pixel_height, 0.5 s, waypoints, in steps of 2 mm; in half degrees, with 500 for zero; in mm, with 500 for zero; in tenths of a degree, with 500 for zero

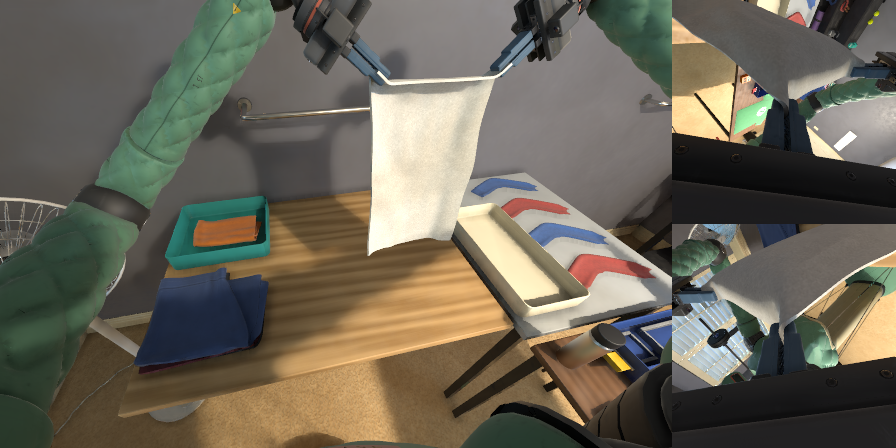R 302 111 533, -69 61 -38, 65 76 3, 3. L 75 112 485, 79 61 -7, 60 -76 23, 3. Base. Camera 1493, 0 69 72, 100 0 0

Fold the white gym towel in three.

R481102661500500500501 L368111661500500500500 B500500500
